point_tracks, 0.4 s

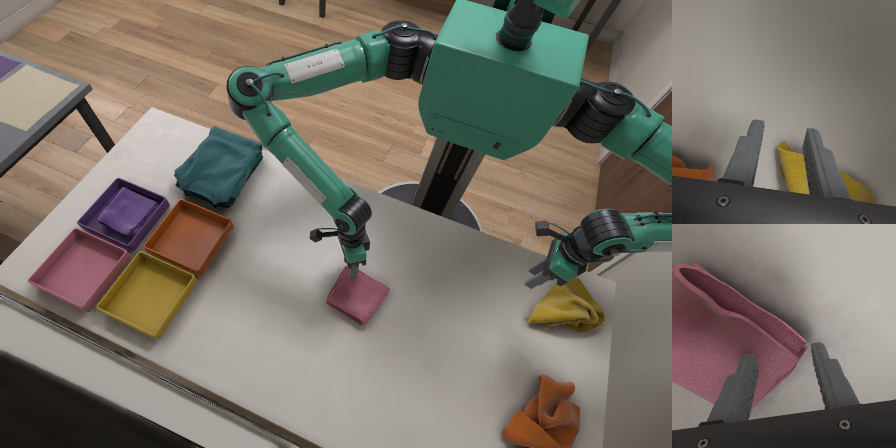R 41 117 1100, 1 66 75, -25 -73 64, 46. L 469 125 952, -28 53 80, 51 -62 59, 34. Base. Camera 1049, 4 -50 -86
0: (350.7, 238.0, 1.010)
1: (353.1, 275.4, 1.079)
2: (346.5, 256.2, 1.122)
10: (570.6, 252.1, 0.856)
11: (534.9, 267.8, 0.968)
12: (529.9, 283.9, 0.936)
base: (0.000, 0.000, 0.000)

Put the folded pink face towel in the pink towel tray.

0: (350.5, 240.0, 1.020)
1: (352.9, 276.9, 1.089)
2: (346.3, 257.9, 1.132)
10: (570.6, 252.1, 0.856)
11: (534.8, 267.8, 0.968)
12: (529.8, 283.8, 0.936)
